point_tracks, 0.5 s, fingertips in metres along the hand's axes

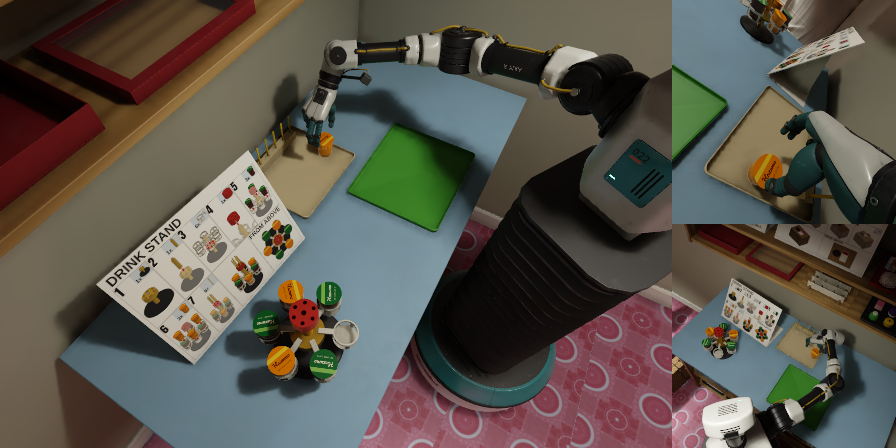R -38 -271 1161, 0 53 85, -51 73 -46, 73, tips 15 3 124, 24 91 126, 6 90 125, -10 40 66, -21 39 59. Base. Camera 1745, 0 -54 -84
0: (321.1, 100.1, 1.059)
1: (330.4, 122.8, 1.182)
2: (314.0, 142.0, 1.140)
3 thumb: (0.015, 0.003, 0.124)
4 index: (0.024, 0.091, 0.126)
5 middle: (0.006, 0.090, 0.125)
6 ring: (-0.010, 0.040, 0.066)
7 little: (-0.021, 0.039, 0.059)
base: (0.000, 0.000, 0.000)

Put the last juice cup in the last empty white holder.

0: (320.5, 98.2, 1.077)
1: (330.0, 120.9, 1.200)
2: (313.1, 139.4, 1.158)
